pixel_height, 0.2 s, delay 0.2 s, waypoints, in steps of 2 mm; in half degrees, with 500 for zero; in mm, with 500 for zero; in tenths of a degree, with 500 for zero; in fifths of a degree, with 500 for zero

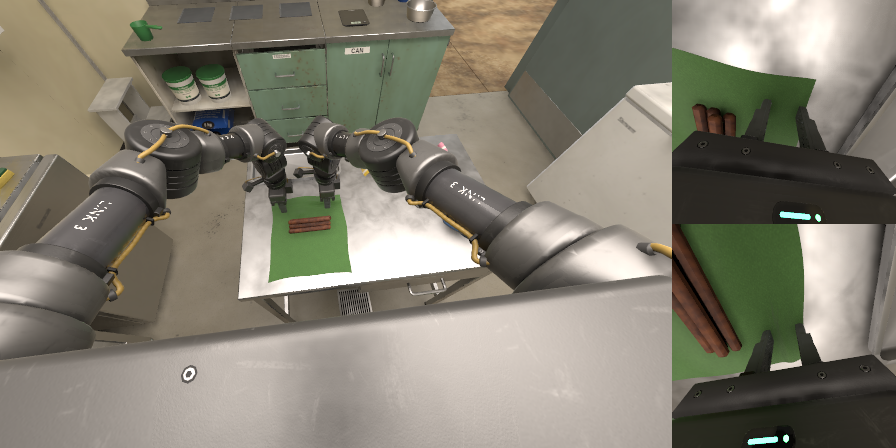R -33 684 489, 0 100 1, -11 -1 99, 32. L -184 684 473, 0 100 0, -11 0 99, 36. Base. Head -7 60. Camera 1537, 0 87 50, 100 0 0

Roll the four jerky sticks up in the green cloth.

R326201425499500500490 L283205425500498500486 B500500499 E501500
